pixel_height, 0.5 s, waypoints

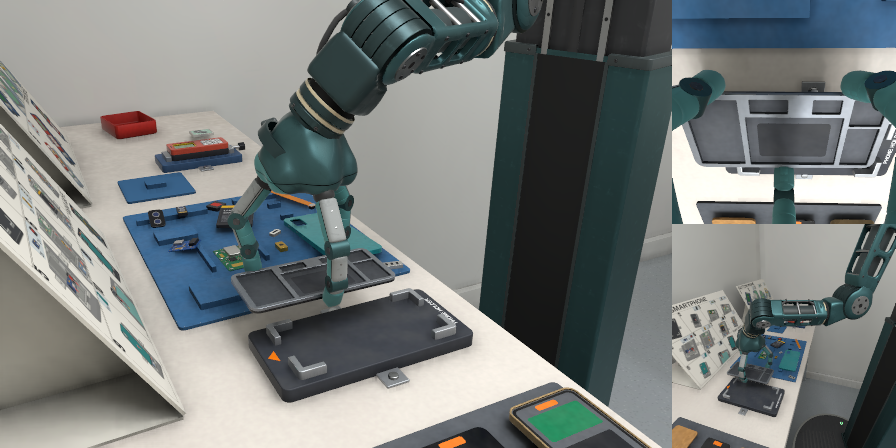R -31 303 588, -2 100 1, 100 2 -6, 96, tips 0 -55 153, 47 27 153, -51 30 153. Base. Camera 369, 0 40 92, 100 0 0

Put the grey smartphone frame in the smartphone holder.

R345291054500500501486t500504500i496498500m509495500 B500500500
